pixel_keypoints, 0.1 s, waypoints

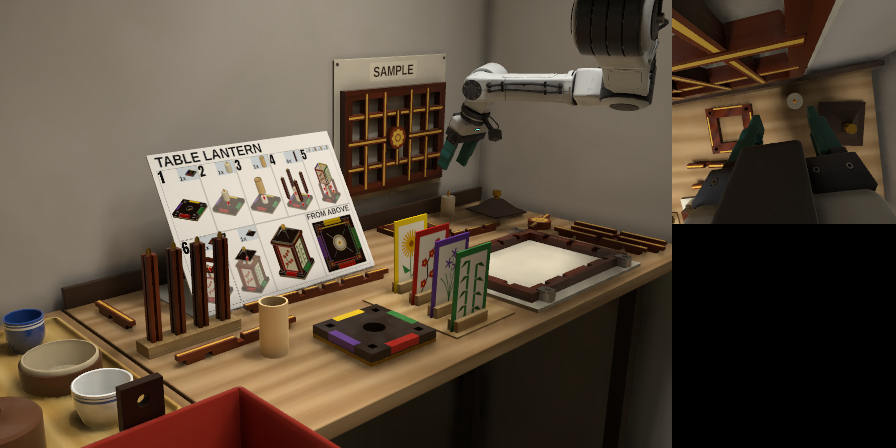R 291 -155 1850, -28 79 55, 74 -18 65, 63. Base. Camera 511, 0 -96 -28

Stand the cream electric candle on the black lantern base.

R631366520600428523623420521 B500500500
